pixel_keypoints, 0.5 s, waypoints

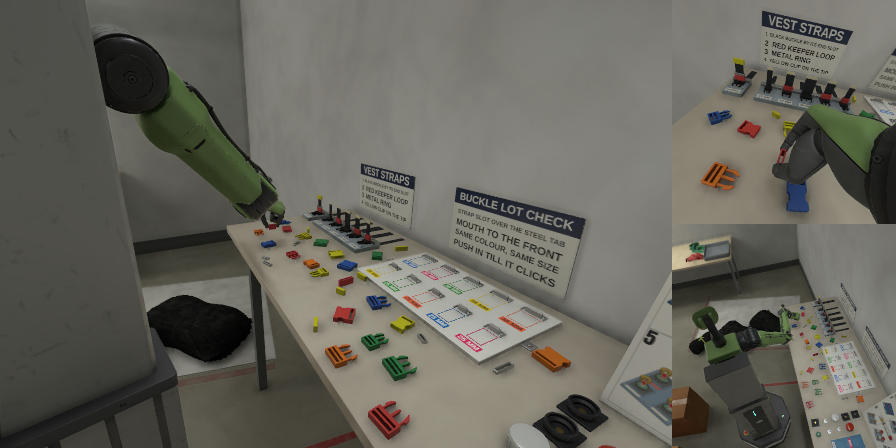R -225 2 1166, -14 76 63, 94 -9 32, 11, tips 15 29 124, 15 64 125, 6 45 62, -10 43 56. Base. Camera 439, 1 -95 -32

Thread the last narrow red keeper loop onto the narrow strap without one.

R436441485435484489440484485t502517495i502485495m500500501r500500500 B500500500
